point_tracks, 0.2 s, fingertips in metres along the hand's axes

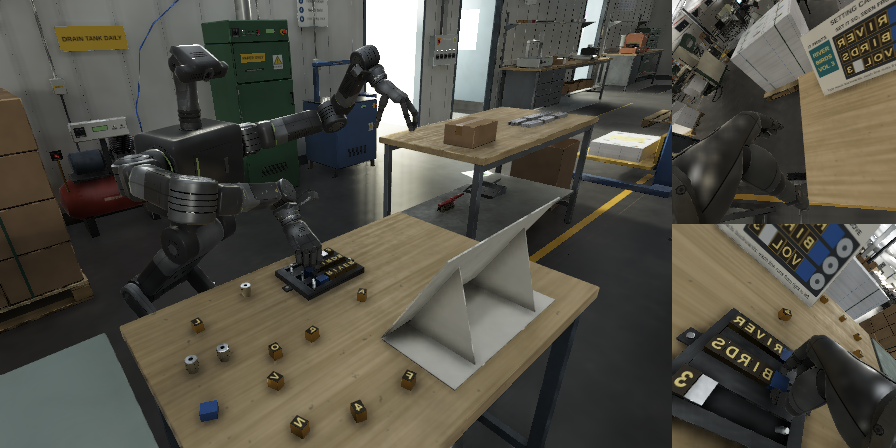R -69 123 1106, 4 91 42, 64 30 -71, 12, tips 15 27 124, 15 62 126, 6 45 63, -10 42 56, -22 42 51. L 181 -308 1246, 4 90 42, -88 -17 45, 96, tips 15 12 123, 21 -106 124, 4 -106 125, -13 -107 122, -28 -104 102. Base. Camera 612, -4 -91 -42
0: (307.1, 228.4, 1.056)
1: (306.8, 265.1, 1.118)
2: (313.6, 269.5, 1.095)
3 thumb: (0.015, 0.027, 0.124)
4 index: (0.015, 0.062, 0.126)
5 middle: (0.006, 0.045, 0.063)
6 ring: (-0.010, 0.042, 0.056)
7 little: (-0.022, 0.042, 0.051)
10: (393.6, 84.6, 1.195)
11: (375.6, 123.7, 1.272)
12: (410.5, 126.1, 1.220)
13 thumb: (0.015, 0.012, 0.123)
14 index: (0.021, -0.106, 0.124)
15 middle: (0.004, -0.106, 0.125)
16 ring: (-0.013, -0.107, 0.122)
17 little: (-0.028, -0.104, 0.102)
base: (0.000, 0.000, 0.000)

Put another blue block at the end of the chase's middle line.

0: (307.1, 228.6, 1.056)
1: (308.1, 266.1, 1.113)
2: (312.3, 268.8, 1.099)
3 thumb: (0.016, 0.034, 0.123)
4 index: (0.016, 0.055, 0.124)
6 ring: (-0.010, 0.043, 0.056)
7 little: (-0.022, 0.042, 0.052)
10: (393.6, 84.6, 1.195)
11: (375.6, 123.7, 1.272)
12: (410.5, 126.0, 1.220)
